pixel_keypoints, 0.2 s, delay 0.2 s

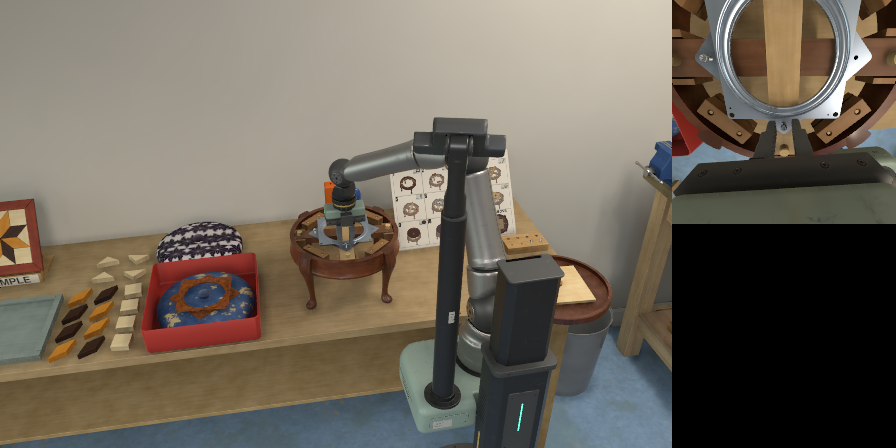R 29 49 1813, 5 85 53, 99 -12 10, 21. Base. Camera 1224, -5 -84 -53

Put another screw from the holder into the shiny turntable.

R511458494 B500500500
